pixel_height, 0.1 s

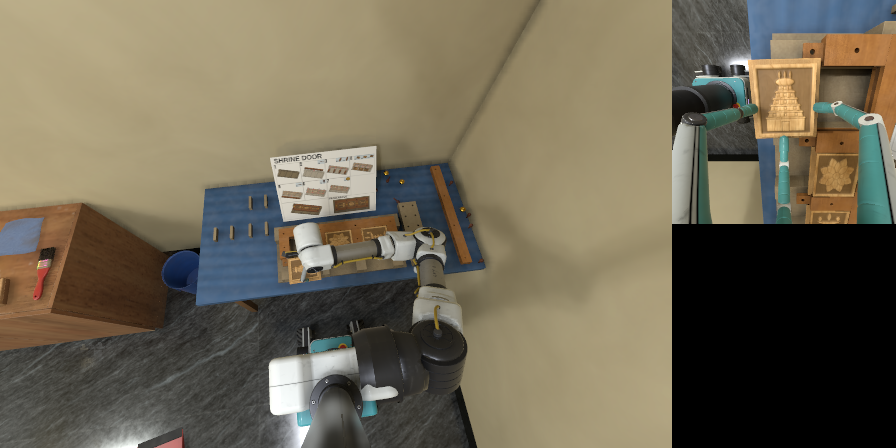R -92 1067 324, -3 100 -1, 38 1 92, 74, tips 0 -51 199, 48 28 199, -20 12 197. Base. Camera 1155, 0 90 43, 100 0 0

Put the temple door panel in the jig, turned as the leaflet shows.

R312267084501502499485t501522497i476474495m504496499
